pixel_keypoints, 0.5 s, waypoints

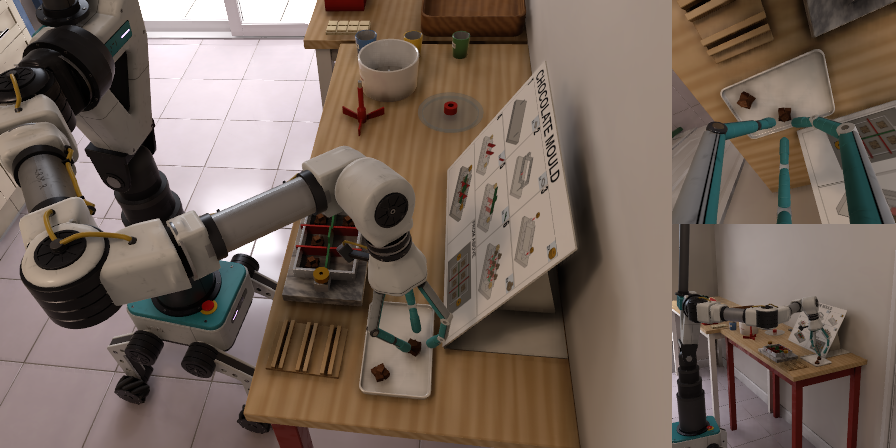R 127 177 914, 27 72 64, 84 -49 21, 28, tips 0 -21 199, 17 10 199, -18 11 199. Base. Camera 847, -8 -67 -74

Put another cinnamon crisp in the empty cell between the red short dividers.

R565602517569687516591665514t500503500i498499500m502499500 B500499500
